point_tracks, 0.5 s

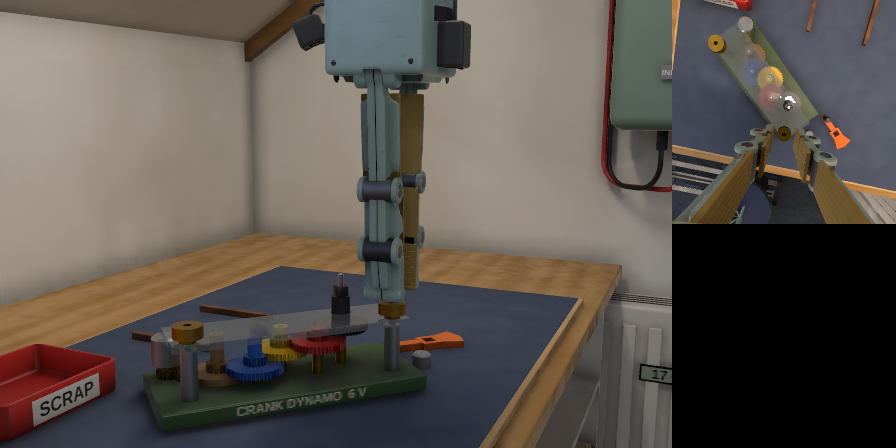R 49 37 649, 0 99 16, 37 -15 92, 34. Camera 259, 0 -99 -16
0: (392.8, 127.3, 0.629)
1: (381.9, 272.5, 0.624)
2: (400.4, 259.8, 0.674)

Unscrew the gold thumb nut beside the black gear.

0: (392.6, 146.6, 0.632)
1: (381.7, 291.4, 0.627)
2: (400.2, 277.4, 0.676)
